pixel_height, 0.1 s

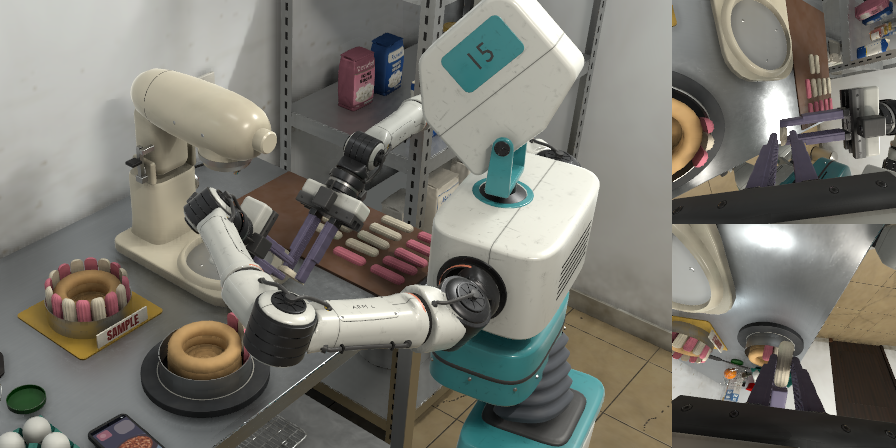R -39 1060 1500, -47 67 -57, 77 0 -63, 25. L -63 1028 1472, 42 75 52, 47 -67 57, 20. Camera 1204, 2 54 84, 100 -3 0

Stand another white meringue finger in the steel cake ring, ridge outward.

R291269153499500500499 L280265176
